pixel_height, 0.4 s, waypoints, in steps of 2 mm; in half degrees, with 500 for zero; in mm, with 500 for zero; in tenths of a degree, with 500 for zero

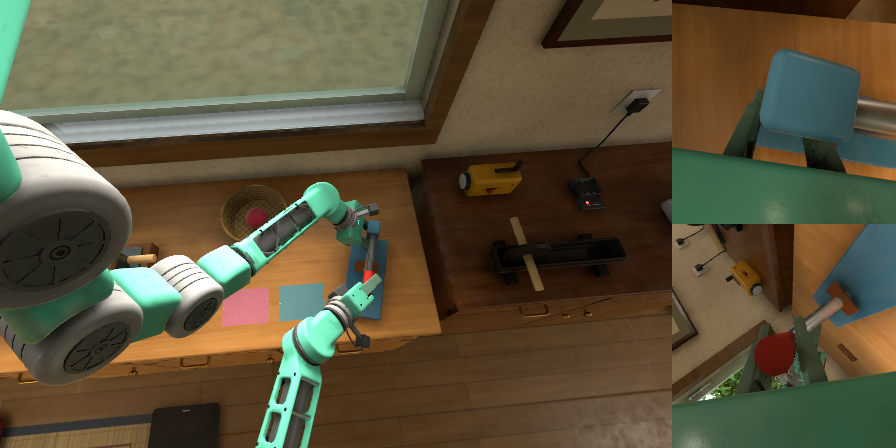R 93 756 217, 60 47 65, -47 86 -20, 23. L 109 866 368, 61 79 -10, -16 0 -99, 40. Base. Camera 1687, 0 90 44, 100 0 0

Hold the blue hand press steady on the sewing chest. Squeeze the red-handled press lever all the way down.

R371289441528502496477 L372238411500499500461 B500500500
